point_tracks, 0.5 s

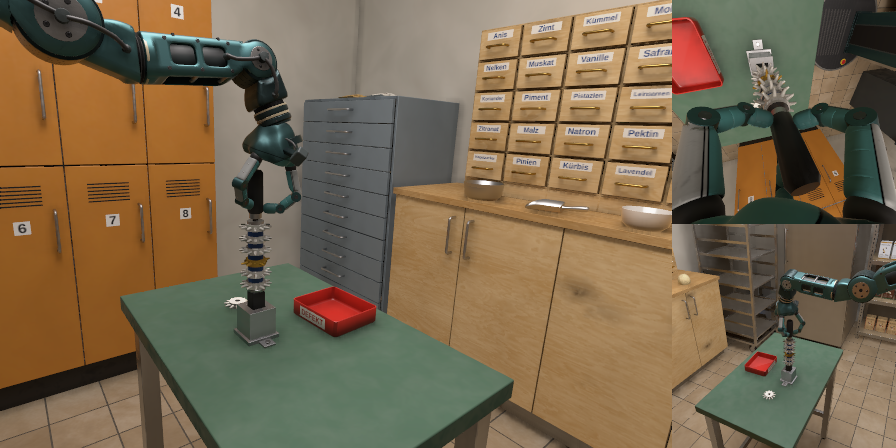R -147 -25 722, -33 93 18, -94 -30 -17, 25, tips 0 -22 135, 17 10 135, -17 10 134. Base. Camera 391, 4 -97 -23
0: (272.6, 143.8, 0.700)
1: (264.7, 212.7, 0.726)
2: (240.0, 205.0, 0.718)
3: (0.000, -0.022, 0.135)
4: (0.017, 0.010, 0.135)
5: (-0.017, 0.010, 0.134)
base: (0.000, 0.000, 0.000)

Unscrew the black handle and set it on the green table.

0: (265.5, 144.1, 0.676)
1: (262.1, 215.3, 0.710)
2: (243.9, 201.7, 0.740)
3: (0.000, -0.028, 0.135)
4: (0.021, 0.012, 0.134)
5: (-0.021, 0.013, 0.134)
